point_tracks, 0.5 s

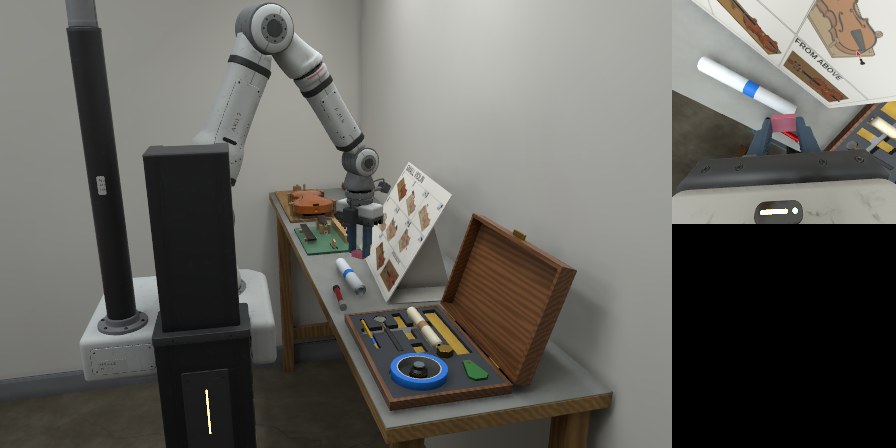R 58 63 1413, 0 95 30, 75 20 -64, 34. Base. Camera 582, -1 -96 -29
0: (358.8, 201.7, 1.377)
1: (350.1, 246.1, 1.430)
2: (366.8, 250.9, 1.395)
base: (0.000, 0.000, 0.000)

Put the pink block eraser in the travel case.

0: (378.5, 214.7, 1.266)
1: (374.8, 263.9, 1.309)
2: (380.5, 266.5, 1.293)
